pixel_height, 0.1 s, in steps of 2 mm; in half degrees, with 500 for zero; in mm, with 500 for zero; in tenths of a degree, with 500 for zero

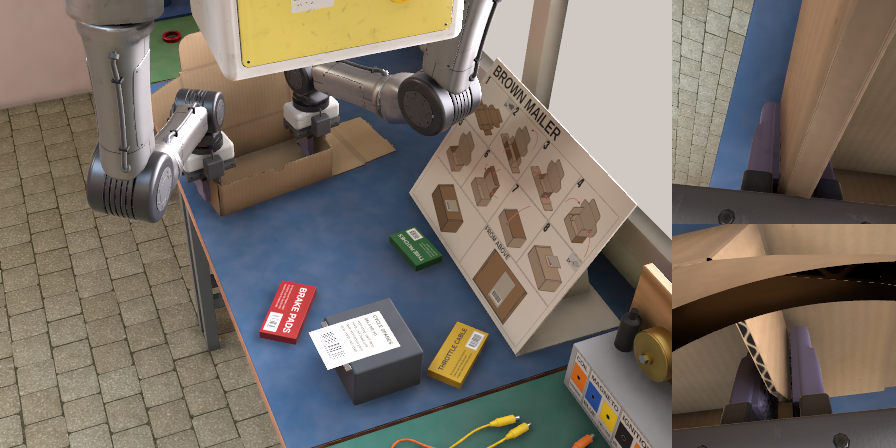R -49 1028 1406, 0 100 0, 86 0 51, 11. L -237 1026 1272, 0 100 -1, 86 0 51, 9. Base. Camera 1916, 0 66 75, 100 0 0

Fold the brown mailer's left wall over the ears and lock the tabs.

R311146444500500500497 L208188445500500500499
